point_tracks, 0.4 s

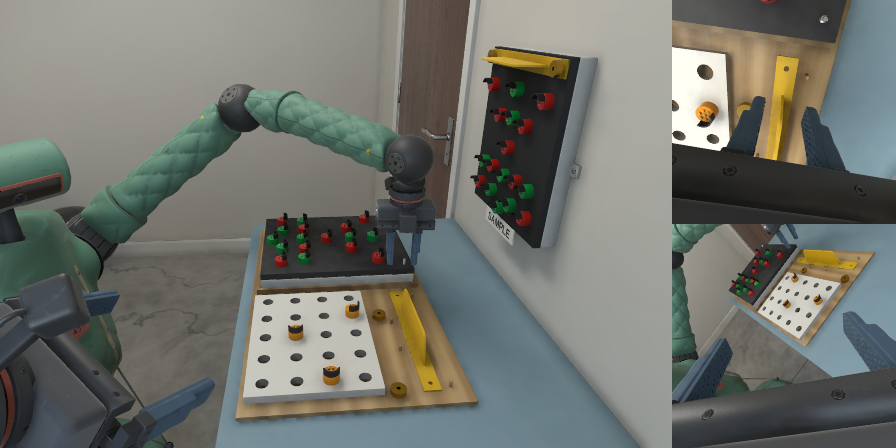R -157 102 381, 34 2 94, 78 55 -29, 110. L 134 69 930, -1 91 41, 100 1 0, 37. Base. Camera 561, 1 -91 -41
0: (-2.8, 393.3, 0.268)
1: (97.4, 298.6, 0.400)
2: (200.7, 396.8, 0.361)
10: (405.0, 202.1, 0.881)
11: (415.0, 257.0, 0.930)
12: (386.9, 256.8, 0.930)
base: (0.000, 0.000, 0.000)

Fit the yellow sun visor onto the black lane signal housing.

0: (-2.5, 392.7, 0.268)
1: (97.5, 298.2, 0.400)
2: (200.7, 396.3, 0.362)
10: (406.5, 208.3, 0.873)
11: (416.7, 262.5, 0.925)
12: (388.8, 263.8, 0.920)
